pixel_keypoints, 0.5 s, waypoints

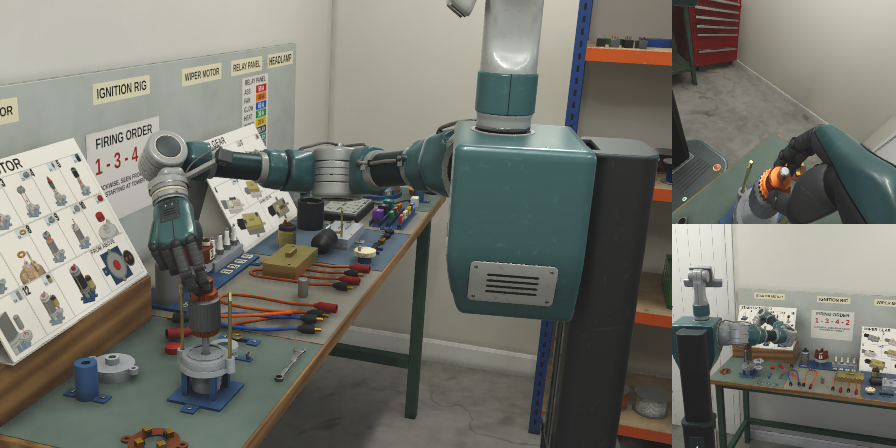R -215 91 1271, 28 93 24, 4 24 -97, 21, tips 15 28 124, 23 65 126, 6 63 125, -10 43 56, -22 42 51. Base. Camera 656, 4 -96 -28

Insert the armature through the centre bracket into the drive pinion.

R341512508367611502365619514t505533486i498479492m500489495r500500500l500500500 B500500500
